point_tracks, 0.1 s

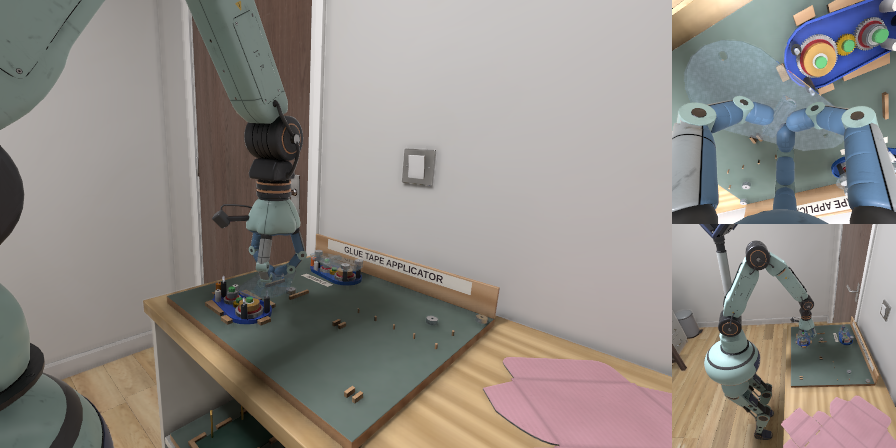R -115 99 660, -5 97 24, 15 -23 96, 10, tips 0 -19 132, 8 7 130, -8 6 132. Base. Camera 357, 4 -97 -23
0: (272.9, 213.0, 0.631)
1: (270.0, 279.5, 0.645)
2: (275.1, 273.3, 0.674)
3: (0.000, -0.019, 0.132)
4: (0.008, 0.007, 0.130)
5: (-0.008, 0.006, 0.132)
base: (0.000, 0.000, 0.000)

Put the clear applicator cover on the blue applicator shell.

0: (257.4, 209.6, 0.655)
1: (256.7, 273.0, 0.673)
2: (257.5, 269.2, 0.692)
3: (0.000, -0.012, 0.129)
4: (0.008, 0.001, 0.128)
5: (-0.006, -0.001, 0.128)
